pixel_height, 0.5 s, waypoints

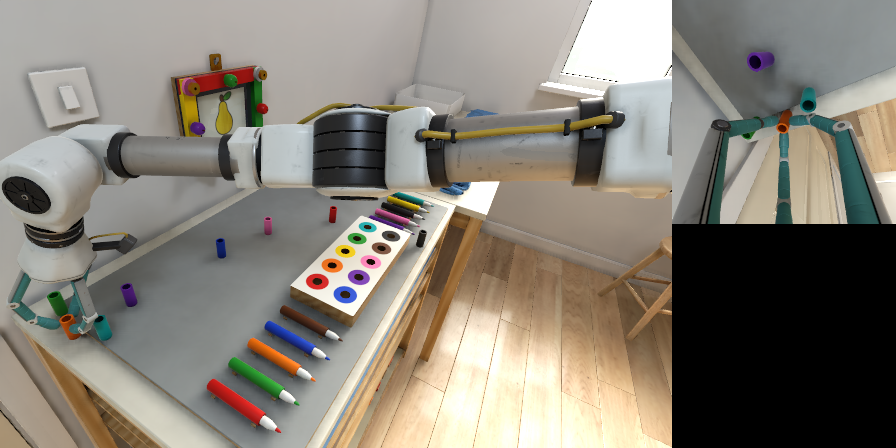R -400 489 385, -29 95 7, 4 9 -100, 18, tips 0 -16 199, 13 8 199, -13 7 199. Base. Camera 529, 5 56 83, 100 -9 0

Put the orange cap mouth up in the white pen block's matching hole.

R075304068500500499482t500513496i484491494m516491494 B500500500
